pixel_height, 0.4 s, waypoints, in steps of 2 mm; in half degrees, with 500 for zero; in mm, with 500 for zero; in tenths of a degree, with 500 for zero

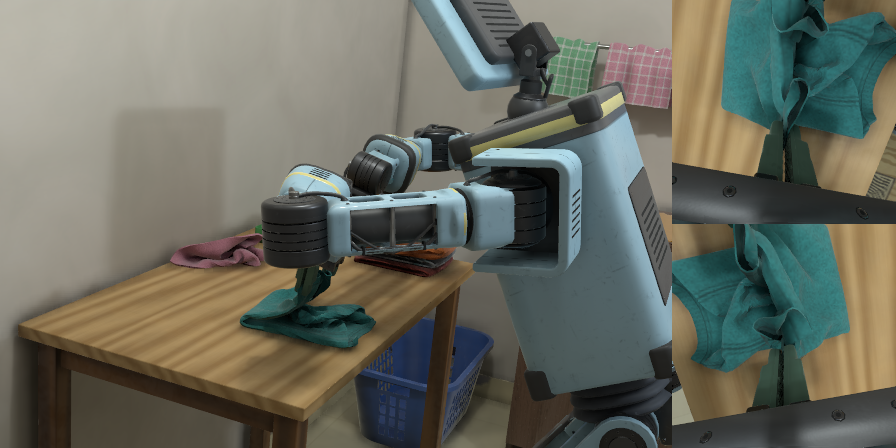R 34 556 1725, -30 95 -8, -88 -24 40, 3. L -16 555 1601, -15 95 27, 89 25 -39, 5. Base. Camera 1461, 2 26 97, 100 -8 0

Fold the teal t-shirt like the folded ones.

R347279445505500509499 L320299444504500510497
